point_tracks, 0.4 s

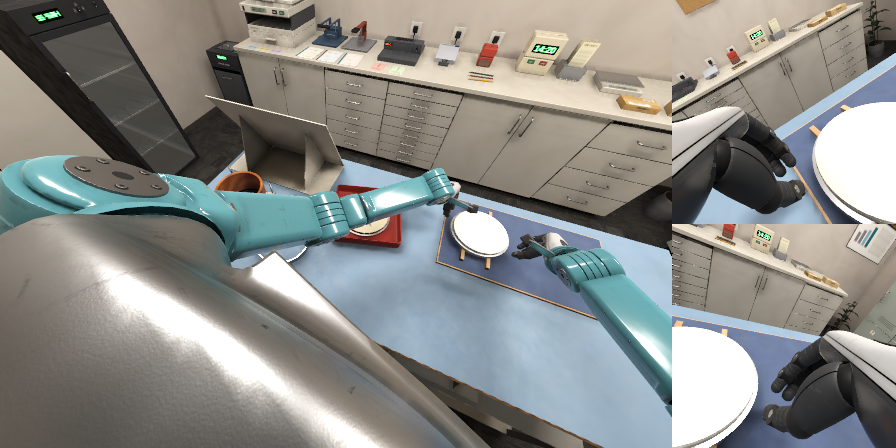R 506 75 616, -11 29 95, 82 -51 25, 15, tips 15 32 124, 21 62 125, 4 64 125. L 351 -43 697, 31 61 73, -48 76 -43, 16, tips 15 -33 124, 21 -64 125, 4 -64 125. Base. Camera 614, 0 -57 -82
0: (566.7, 240.8, 0.502)
1: (515.2, 253.8, 0.611)
2: (523.1, 246.8, 0.620)
3: (0.015, 0.032, 0.124)
4: (0.021, 0.062, 0.125)
5: (0.004, 0.064, 0.125)
10: (450.4, 180.5, 0.609)
11: (446.1, 213.5, 0.690)
12: (449.2, 205.0, 0.705)
13: (0.015, -0.033, 0.124)
14: (0.021, -0.064, 0.125)
15: (0.004, -0.064, 0.125)
base: (0.000, 0.000, 0.000)

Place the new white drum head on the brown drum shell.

0: (557.9, 242.1, 0.530)
1: (511.0, 253.6, 0.640)
2: (517.2, 248.2, 0.647)
3: (0.016, 0.040, 0.122)
4: (0.021, 0.058, 0.123)
5: (0.004, 0.061, 0.124)
10: (450.3, 185.8, 0.635)
11: (446.2, 216.9, 0.715)
12: (449.2, 208.6, 0.731)
13: (0.015, -0.031, 0.124)
14: (0.021, -0.062, 0.126)
15: (0.004, -0.063, 0.126)
